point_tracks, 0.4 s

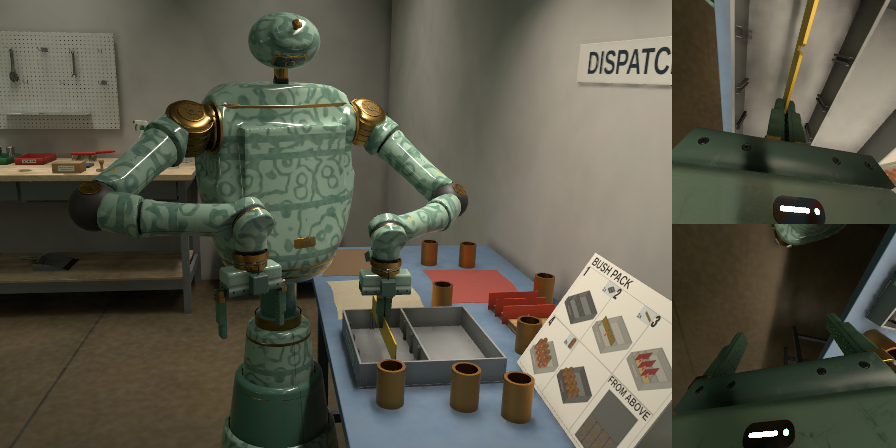R -164 197 1171, -1 97 24, 84 -12 53, 110. L 108 224 1371, -2 97 25, 99 -1 11, 2. Base. Camera 634, 1 -97 -24
0: (249.7, 265.3, 1.142)
1: (219.7, 330.9, 1.137)
2: (280.5, 317.0, 1.205)
10: (384.4, 271.0, 1.341)
11: (387.0, 320.5, 1.372)
12: (377.5, 320.7, 1.370)
base: (0.000, 0.000, 0.000)

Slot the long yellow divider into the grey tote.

0: (249.7, 265.3, 1.142)
1: (219.7, 330.9, 1.136)
2: (280.5, 317.0, 1.205)
10: (384.1, 275.6, 1.344)
11: (386.2, 324.9, 1.375)
12: (377.7, 325.1, 1.373)
